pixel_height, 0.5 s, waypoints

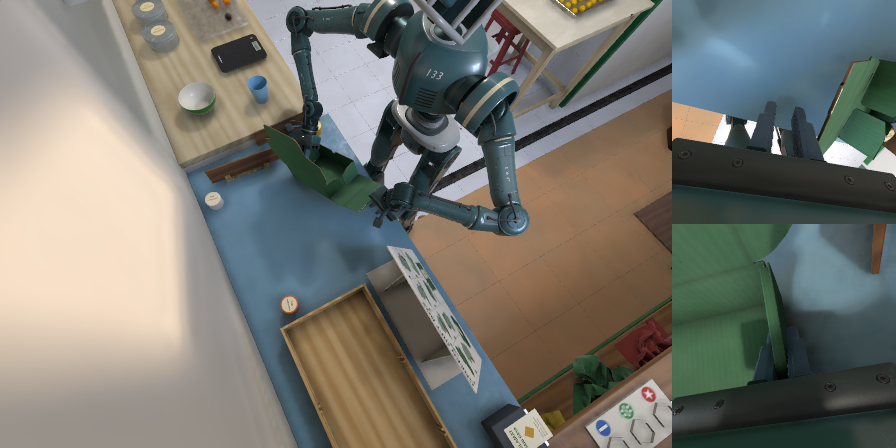R -138 1101 710, -22 71 -67, -65 40 64, 9. L 133 997 461, -25 94 25, -66 -35 66, 20. Base. Camera 1129, 0 93 37, 100 0 0

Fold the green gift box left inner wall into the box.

R303163024523500524491 L369206102520500519510 B500500500
